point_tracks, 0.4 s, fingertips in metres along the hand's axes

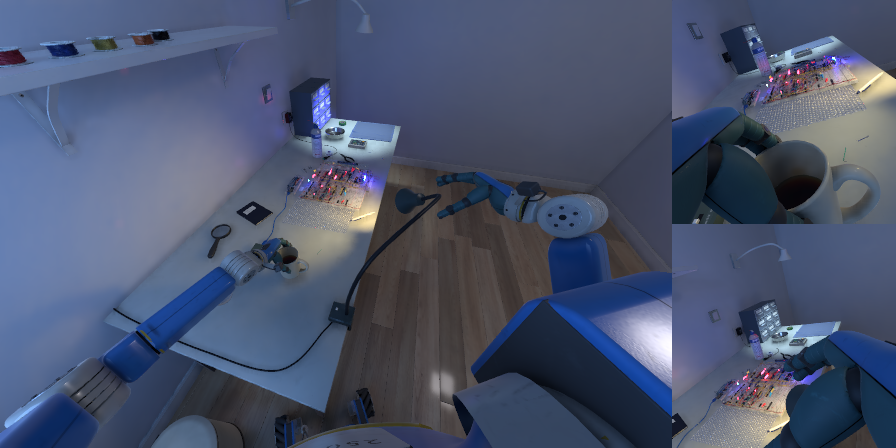R 256 -67 539, -79 19 58, 25 -76 59, 96, tips 15 -12 123, 21 106 124, 4 106 125. L -167 119 782, 40 49 77, 9 82 -57, 74, tips 15 -1 125, 21 -93 127, 4 -87 125. Base. Camera 743, 0 -70 -71
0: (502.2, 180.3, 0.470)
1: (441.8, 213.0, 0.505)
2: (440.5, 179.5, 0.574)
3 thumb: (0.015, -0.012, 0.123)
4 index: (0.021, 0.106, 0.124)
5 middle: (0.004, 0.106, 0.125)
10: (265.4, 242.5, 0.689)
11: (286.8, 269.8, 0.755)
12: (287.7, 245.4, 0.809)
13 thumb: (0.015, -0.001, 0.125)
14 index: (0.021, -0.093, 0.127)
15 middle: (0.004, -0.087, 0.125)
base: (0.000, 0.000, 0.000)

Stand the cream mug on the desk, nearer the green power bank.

0: (502.6, 180.4, 0.469)
1: (442.1, 213.1, 0.504)
2: (440.7, 179.5, 0.573)
10: (267.4, 248.4, 0.709)
11: (288.1, 272.5, 0.779)
12: (289.0, 252.2, 0.824)
13 thumb: (0.017, -0.027, 0.124)
14 index: (0.020, -0.083, 0.128)
15 middle: (0.004, -0.077, 0.124)
